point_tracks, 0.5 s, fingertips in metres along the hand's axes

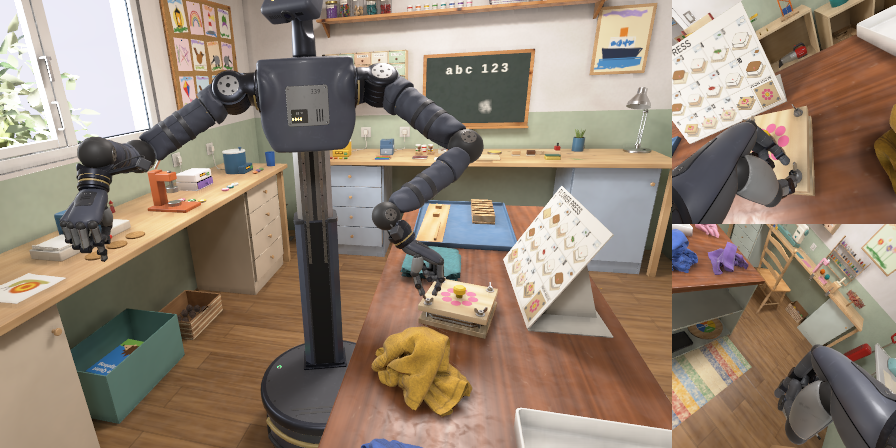R -486 65 878, 4 94 34, 6 33 -94, 0, tips 21 44 80, 17 48 125, 6 43 74, -10 40 66, -22 39 60. L 238 172 1085, 4 99 16, -100 3 6, 7, tips 14 -31 124, 15 -62 126, 6 -44 74, -10 -40 66, -21 -39 59. Base. Camera 629, -5 -94 -34
0: (88.1, 198.9, 0.837)
1: (103.9, 252.2, 0.887)
2: (99.5, 256.1, 0.869)
3 thumb: (0.021, 0.044, 0.080)
4 index: (0.017, 0.048, 0.125)
5 middle: (0.006, 0.043, 0.074)
6 ring: (-0.010, 0.040, 0.066)
7 little: (-0.022, 0.039, 0.060)
10: (427.4, 244.0, 1.066)
11: (422.2, 289.7, 1.086)
12: (432.8, 289.5, 1.084)
13 thumb: (0.014, -0.031, 0.124)
14 index: (0.015, -0.062, 0.126)
15 middle: (0.006, -0.044, 0.074)
16 ring: (-0.010, -0.040, 0.066)
17 little: (-0.021, -0.039, 0.059)
base: (0.000, 0.000, 0.000)

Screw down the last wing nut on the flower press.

0: (88.2, 198.7, 0.838)
1: (104.0, 252.0, 0.888)
2: (99.6, 255.9, 0.869)
5 middle: (0.006, 0.044, 0.074)
6 ring: (-0.010, 0.040, 0.067)
10: (431.5, 251.9, 1.054)
11: (423.3, 293.7, 1.098)
12: (431.6, 297.4, 1.078)
13 thumb: (0.015, -0.031, 0.124)
16 ring: (-0.010, -0.040, 0.065)
